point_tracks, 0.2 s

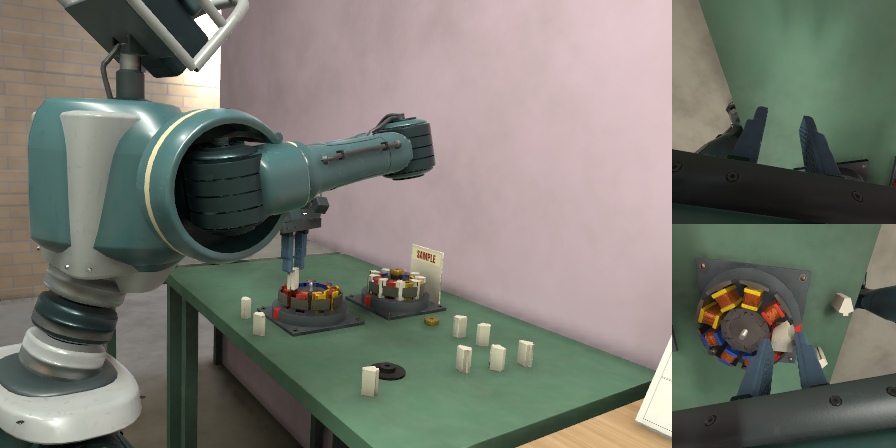R -85 82 1110, -4 99 17, -62 10 -78, 24. L -262 29 1347, -5 99 16, 99 2 17, 35. Base. Camera 1206, 5 -99 -16
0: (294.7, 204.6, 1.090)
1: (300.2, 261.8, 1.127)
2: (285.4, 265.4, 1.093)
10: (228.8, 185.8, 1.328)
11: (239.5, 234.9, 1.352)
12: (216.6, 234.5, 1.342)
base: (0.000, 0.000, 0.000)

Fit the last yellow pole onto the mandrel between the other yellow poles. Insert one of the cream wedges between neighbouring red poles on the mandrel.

0: (295.6, 205.9, 1.091)
1: (296.8, 264.0, 1.118)
2: (290.0, 265.6, 1.102)
